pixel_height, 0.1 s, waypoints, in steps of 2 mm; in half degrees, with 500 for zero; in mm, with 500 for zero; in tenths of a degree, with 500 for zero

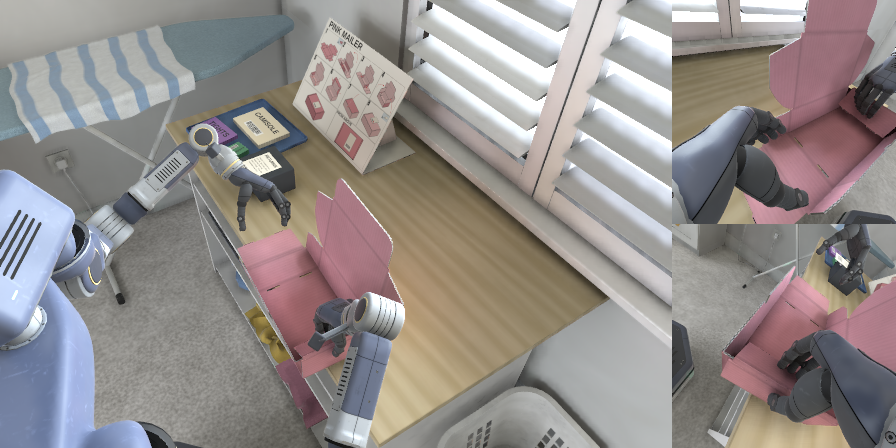R -18 951 581, -6 100 -6, -50 2 86, 35, tips 16 25 125, 21 73 126, 4 76 125, -12 73 122, -28 69 109. L -175 898 868, 11 71 -70, -99 -1 -16, 81, tips 15 1 124, 21 -95 126, 4 -95 125, -13 -95 122, -28 -96 107. Base. Camera 1773, -1 72 69, 100 1 0

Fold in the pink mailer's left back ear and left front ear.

R330343410499500500485t498509498i500493499m500497500r500498500l500500500 L263222438500500499499t500500500i500500500m500500500r500500500l500500500 B500500500
